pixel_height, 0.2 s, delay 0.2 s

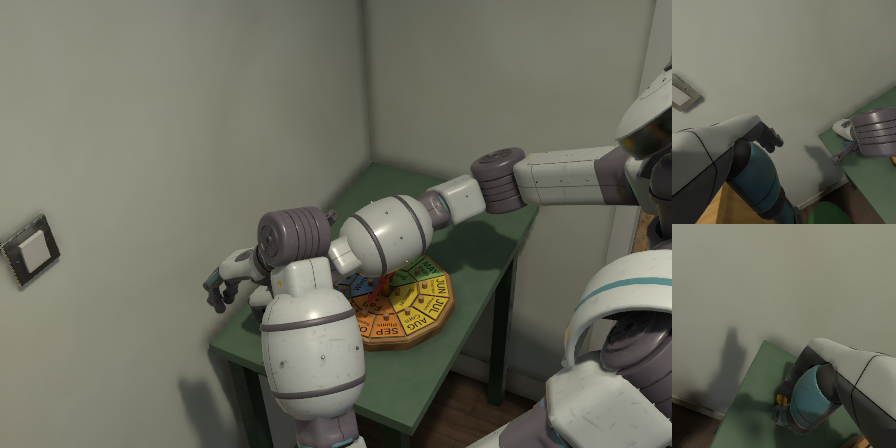R -225 1184 1131, -1 100 0, -80 -1 60, 7, tips 21 37 153, 24 76 156, 8 54 93. L -202 890 905, 0 100 0, 87 0 -50, 119, tips 21 14 152, 30 -130 154, 6 -130 154. Base. Camera 1205, -5 62 79, 100 8 0

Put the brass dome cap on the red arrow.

R275330031500500499493t500507498i501492497m500500494 L257310315 B500500500
